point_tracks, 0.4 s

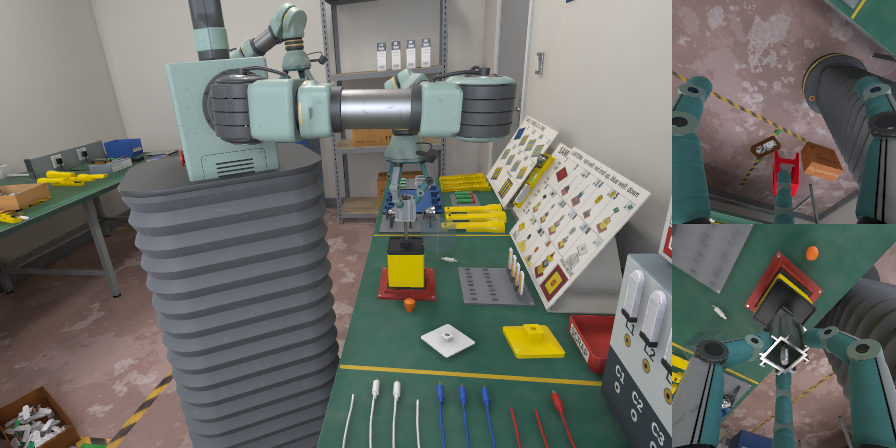R 162 -59 941, 7 93 37, -100 4 9, 40, tips 0 -21 146, 25 15 145, -29 16 147. L -117 -411 1340, 8 93 37, 75 18 -63, 142, tips 0 82 147, 71 -41 147, -71 -41 147. Base. Camera 532, -8 -93 -37
0: (404.9, 145.9, 0.897)
1: (418.1, 197.1, 0.939)
2: (392.1, 198.2, 0.944)
3: (0.000, -0.021, 0.146)
4: (0.025, 0.015, 0.145)
5: (-0.029, 0.016, 0.147)
10: (295.1, 59.2, 1.296)
11: (317.3, 98.0, 1.288)
12: (282.9, 98.6, 1.391)
13: (0.000, 0.082, 0.147)
14: (0.071, -0.041, 0.147)
15: (-0.071, -0.041, 0.147)
base: (0.000, 0.000, 0.000)

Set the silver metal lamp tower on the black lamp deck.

0: (405.2, 166.7, 0.914)
1: (415.0, 216.2, 0.956)
2: (395.8, 216.9, 0.960)
3: (0.000, -0.015, 0.144)
4: (0.020, 0.013, 0.144)
5: (-0.019, 0.009, 0.144)
10: (294.9, 59.2, 1.296)
11: (317.2, 98.1, 1.289)
12: (282.8, 98.6, 1.391)
